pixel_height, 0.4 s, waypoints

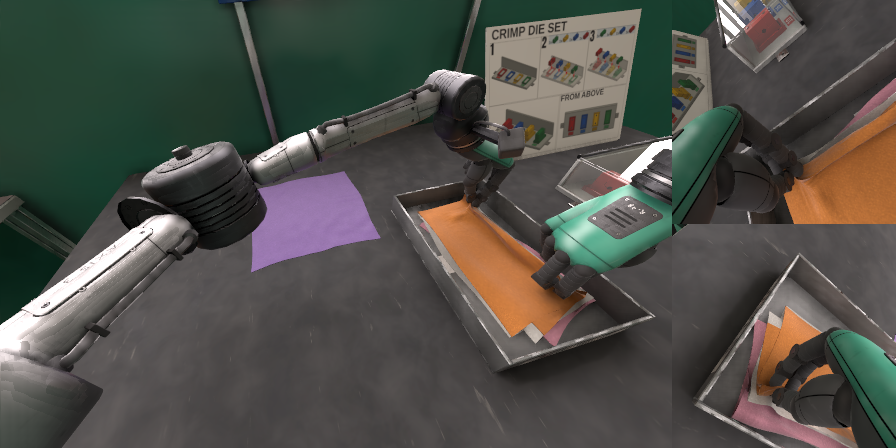R 311 303 162, 25 97 7, -94 25 -23, 0, tips 15 50 123, 24 62 125, 6 62 123, -10 43 56, -22 42 51. L 252 299 344, 0 100 0, -97 0 -23, 0, tips 12 -45 122, 24 -48 125, 6 -58 123, -10 -43 56, -22 -42 51. Base. Head 12 28. Camera 339, -5 72 70, 100 7 0

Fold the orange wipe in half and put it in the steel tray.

R570280037t502516493i499491497m500495498r500499500l501499500 L472197040500500500520t503517502i500483500m501494501r500502507l501503508
